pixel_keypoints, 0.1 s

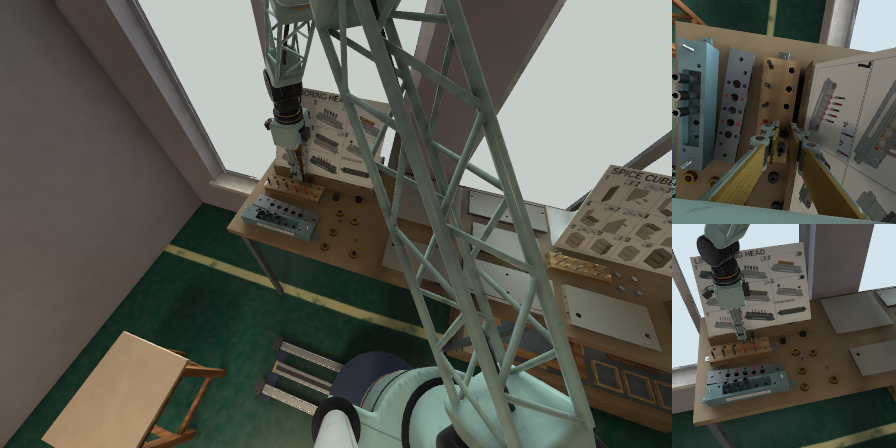R -146 -204 948, 0 54 84, 32 -80 51, 17. Base. Camera 781, 0 -55 -84

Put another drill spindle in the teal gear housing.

R455371452459414461461409453 B500500500
